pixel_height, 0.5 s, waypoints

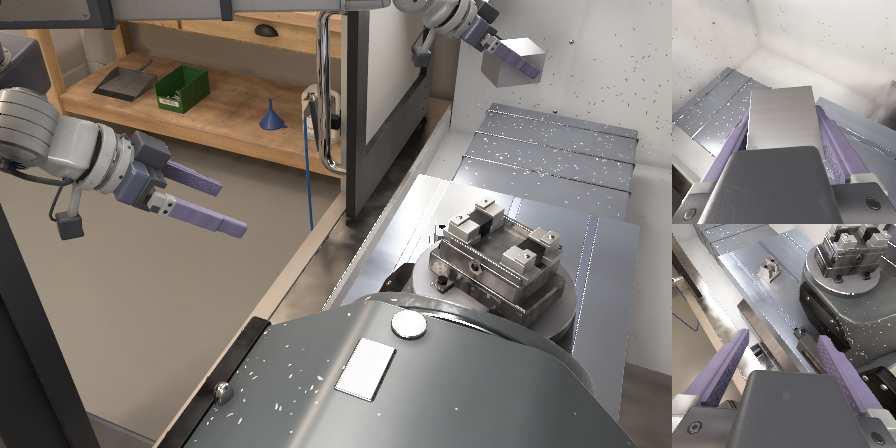R -137 461 611, 69 64 34, 44 0 -90, 80. L 298 446 980, 80 58 19, 23 0 -97, 63. Camera 735, 0 62 78, 100 0 0

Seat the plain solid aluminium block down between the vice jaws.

R221206273500500500500 L520118290500560500490
